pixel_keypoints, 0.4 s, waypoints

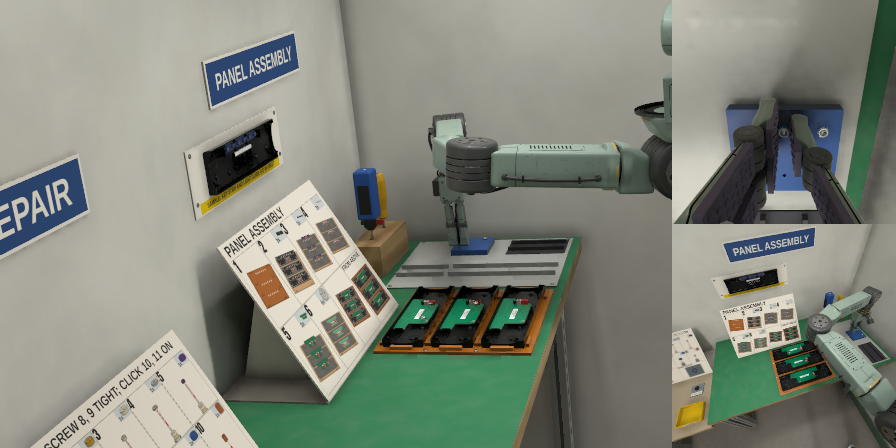R 276 29 2271, 12 95 28, 32 -30 90, 8. Base. Camera 694, -13 -96 -27

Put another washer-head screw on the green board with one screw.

R616430498619510500622505497 B500500500
